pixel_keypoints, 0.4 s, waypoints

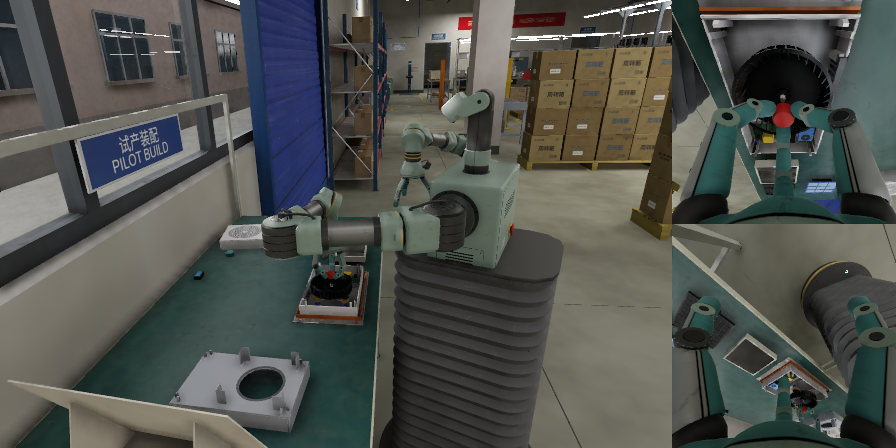R 286 -95 1594, 3 93 36, 16 35 -92, 142, tips 0 -82 147, 71 41 146, -71 41 146. L -17 153 1306, 3 90 44, -92 20 -33, 21, tips 0 17 146, 17 -10 146, -16 -10 146. Base. Camera 1545, -3 -93 -36

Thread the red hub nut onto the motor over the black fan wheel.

R575416500t500500500i500500500m500500500 L491524507490577504498574501t500493497i490505495m509505496 B500500500
